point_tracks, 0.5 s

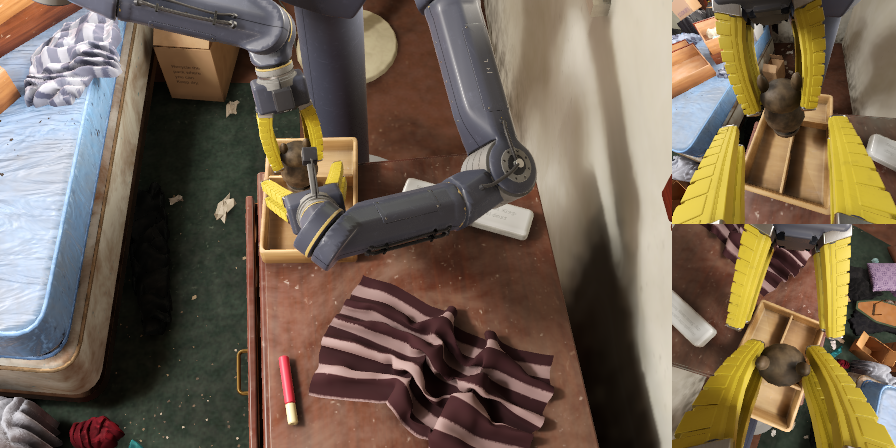R -70 -113 1429, 20 87 45, -96 26 -9, 51. L -57 -73 1416, -19 -38 90, 96 -26 9, 100. Camera 2255, -6 -50 -86
0: (280.2, 95.3, 1.375)
1: (314.9, 154.0, 1.432)
2: (276.2, 164.2, 1.426)
10: (313.8, 206.1, 1.307)
11: (335.6, 172.4, 1.421)
12: (269.6, 190.1, 1.410)

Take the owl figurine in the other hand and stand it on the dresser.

0: (280.2, 95.0, 1.375)
1: (312.4, 154.4, 1.431)
2: (278.5, 163.3, 1.426)
10: (308.8, 192.8, 1.360)
11: (328.1, 162.0, 1.473)
12: (268.7, 177.8, 1.463)
